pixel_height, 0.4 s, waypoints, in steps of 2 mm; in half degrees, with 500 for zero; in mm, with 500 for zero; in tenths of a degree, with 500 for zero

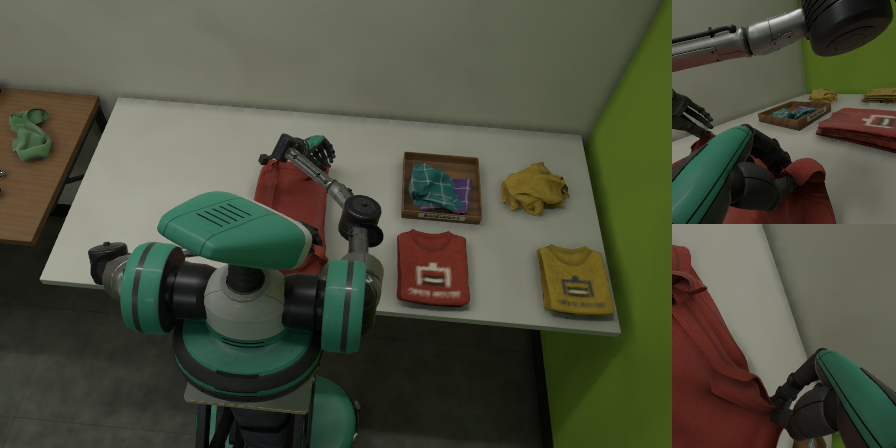R -6 1390 1194, 57 82 -6, 10 1 99, 0, tips 14 34 125, 21 48 125, 8 49 125, -12 47 121, -28 49 109. L -27 1387 880, 65 75 -5, -53 42 -74, 1, tips 16 -43 123, 23 -60 125, 5 -59 126, -13 -54 122, -28 -56 109. Base. Camera 2262, 2 82 57, 100 -2 0

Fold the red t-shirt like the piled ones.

R312162434499500492500t507544477i497478488m497490495r500500500l500500500 L302246435498501488499t505464478i497520491m500513494r500500500
